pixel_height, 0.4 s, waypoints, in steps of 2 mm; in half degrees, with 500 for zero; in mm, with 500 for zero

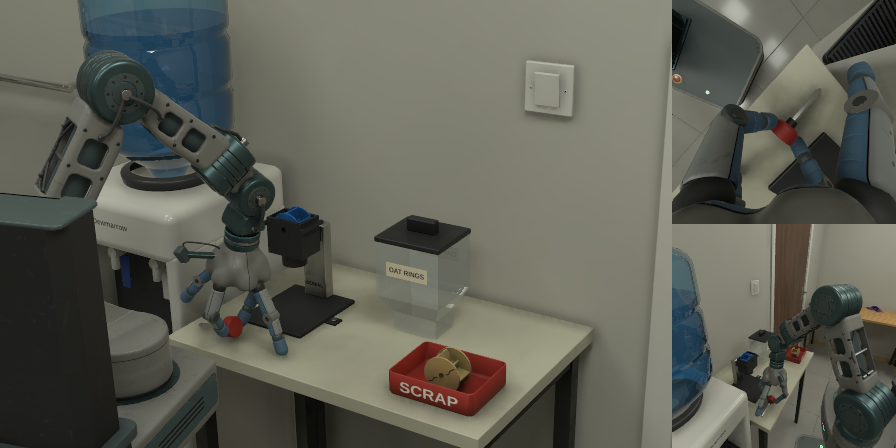R -209 847 1717, -17 98 12, 59 0 81, 29, tips 0 -24 155, 107 0 151, 0 24 157, -109 0 150. Camera 1659, -1 36 93, 100 4 0

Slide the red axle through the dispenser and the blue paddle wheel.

R230304424502521500485t500526485i491500505m500459471r508500504
